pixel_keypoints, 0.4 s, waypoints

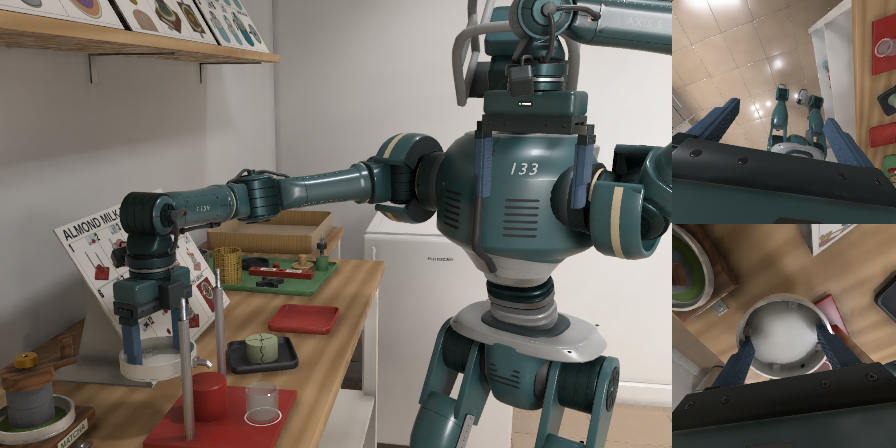R -262 190 939, 1 98 21, 47 -19 86, 82. L 235 -39 776, 0 98 21, -76 -14 63, 110. Base. Camera 491, 0 -98 -21

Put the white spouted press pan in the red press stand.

R354582495334720493381679498 L696301500 B500500500
